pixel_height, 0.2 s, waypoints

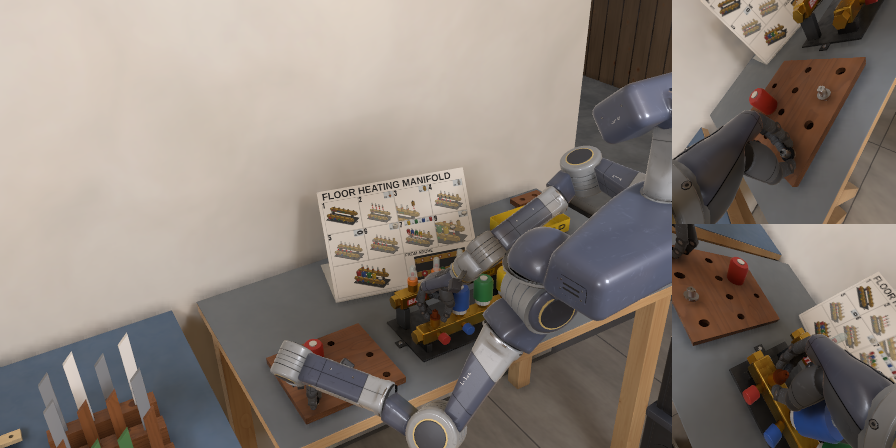R 168 1054 1335, 0 100 0, -84 0 54, 24, tips 15 27 124, 24 66 125, 7 67 125, -10 40 66, -21 39 59. L -124 1110 1136, 0 100 0, -5 0 -100, 17, tips 15 -30 124, 24 -61 126, 6 -63 125, -10 -41 59, -21 -41 54. Base. Camera 1129, -3 51 86, 100 7 0

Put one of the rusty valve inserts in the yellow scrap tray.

R435314076500500500494t500503500i500497500m500496500r500500500l500500500 L313398018500500500502t500502500i499498500m500499500r500500500l500500500 B500500500
